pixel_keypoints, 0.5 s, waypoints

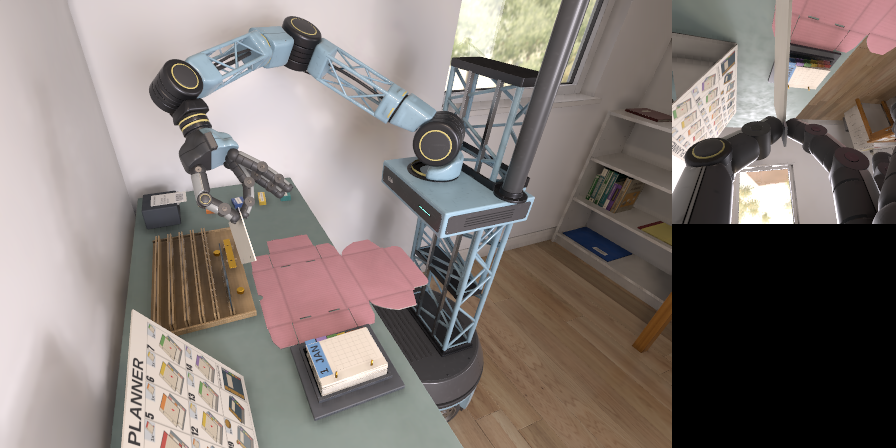R -205 -29 756, 43 90 6, 80 -41 43, 0, tips 0 -13 176, 30 110 168, 0 10 179, -30 110 168. Base. Camera 717, 3 -84 -55

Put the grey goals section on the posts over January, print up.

R403451444433529407442521411t500502499i500504497m500496499r500505497
